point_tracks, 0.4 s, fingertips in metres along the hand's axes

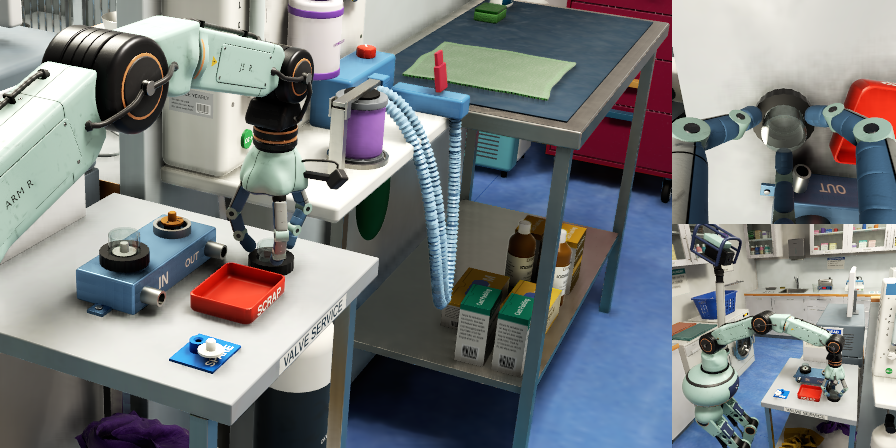R -90 30 1562, -6 91 41, -71 25 -65, 45, tips 0 -31 146, 27 15 146, -26 15 146. Camera 1603, 6 -91 -41
0: (273.3, 164.6, 1.513)
1: (287.8, 238.7, 1.584)
2: (252.7, 251.1, 1.541)
3 thumb: (0.000, -0.031, 0.146)
4 index: (0.027, 0.015, 0.146)
5 middle: (-0.026, 0.015, 0.146)

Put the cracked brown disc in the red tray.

0: (273.5, 158.3, 1.510)
1: (290.9, 231.9, 1.584)
2: (249.8, 246.1, 1.534)
3 thumb: (0.000, -0.036, 0.146)
4 index: (0.032, 0.018, 0.147)
5 middle: (-0.031, 0.018, 0.147)
